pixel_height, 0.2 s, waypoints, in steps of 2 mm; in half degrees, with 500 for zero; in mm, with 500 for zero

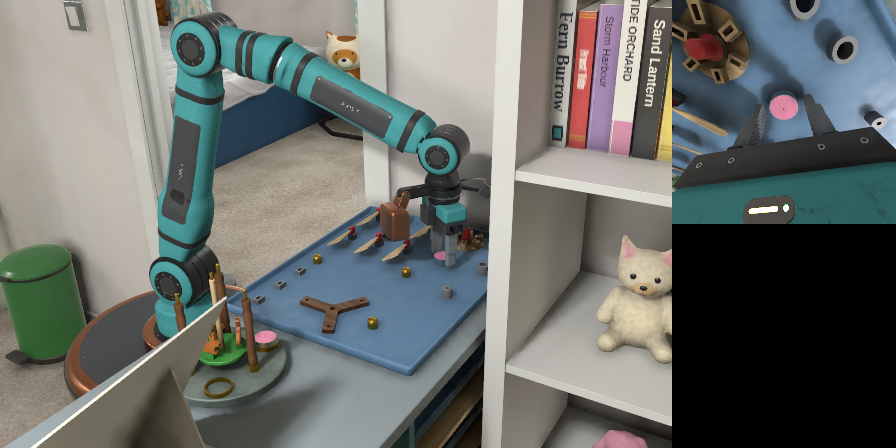R 182 690 1325, 0 100 0, 32 0 -95, 53. Camera 1494, -2 42 91, 100 6 0

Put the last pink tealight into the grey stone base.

R443253402499500501480
